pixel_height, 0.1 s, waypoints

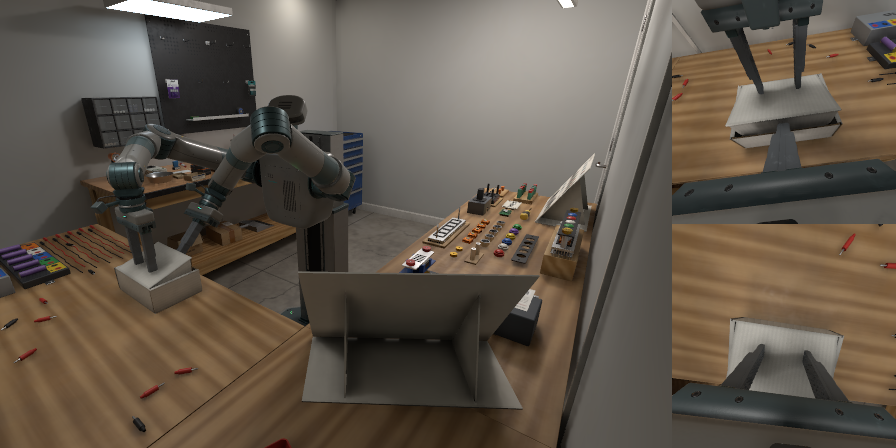R -560 464 905, 0 100 -1, -80 0 60, 71. L -495 473 991, -42 71 -56, -80 0 60, 0. Base. Camera 569, 0 36 93, 100 1 0

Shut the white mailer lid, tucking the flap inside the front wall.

R146268085501499500501 L188241127490508489500 B500500499
